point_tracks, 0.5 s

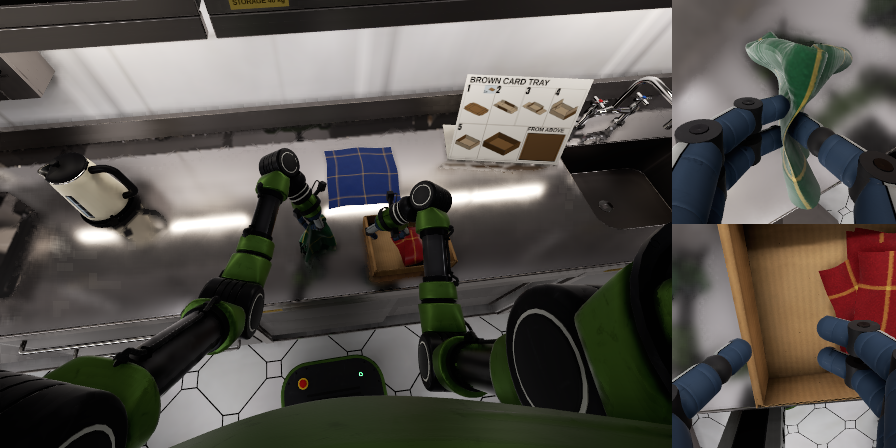R 147 33 911, -1 38 93, 100 -9 5, 44, tips 0 -31 145, 12 30 146, -12 30 146. L -76 1 911, 3 45 89, 77 56 -31, 0, tips 0 10 145, 12 -5 147, -12 -4 147. Base. Camera 927, 0 -48 -88
0: (391.5, 218.3, 0.800)
1: (373.7, 234.9, 0.910)
2: (394.7, 233.1, 0.913)
3: (0.000, -0.031, 0.145)
4: (0.012, 0.030, 0.146)
5: (-0.012, 0.030, 0.146)
10: (305.0, 203.0, 0.804)
11: (312.1, 225.2, 0.908)
12: (307.1, 221.5, 0.915)
13: (0.000, 0.010, 0.145)
14: (0.012, -0.005, 0.147)
15: (-0.012, -0.004, 0.147)
base: (0.000, 0.000, 0.000)

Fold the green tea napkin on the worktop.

0: (391.5, 218.3, 0.800)
1: (373.8, 234.9, 0.910)
2: (394.6, 233.0, 0.913)
10: (302.5, 197.4, 0.768)
11: (310.2, 220.1, 0.874)
12: (303.9, 218.0, 0.878)
13: (0.000, -0.019, 0.127)
14: (0.012, 0.020, 0.132)
15: (-0.012, 0.019, 0.132)
